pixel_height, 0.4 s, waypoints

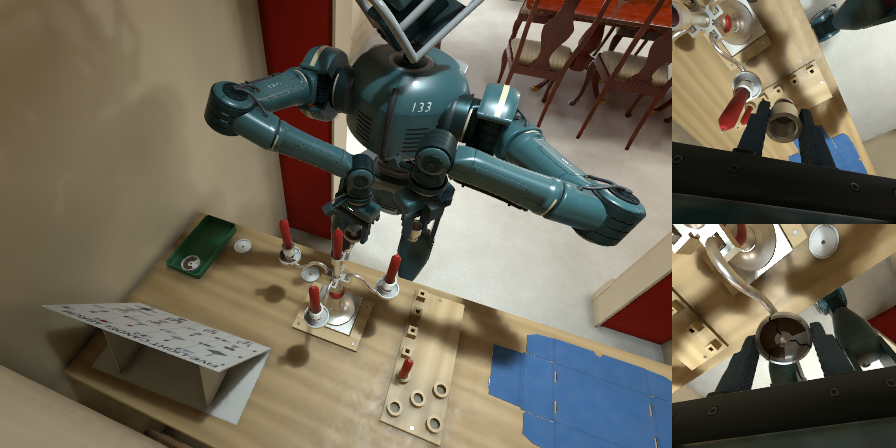R 59 746 597, -1 100 -3, -74 1 68, 55. L 177 598 488, 0 100 0, 91 0 42, 30. Base. Camera 961, 1 77 64, 100 -1 0

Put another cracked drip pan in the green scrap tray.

R354224246501500500494 L413229363500500500491 B499500500
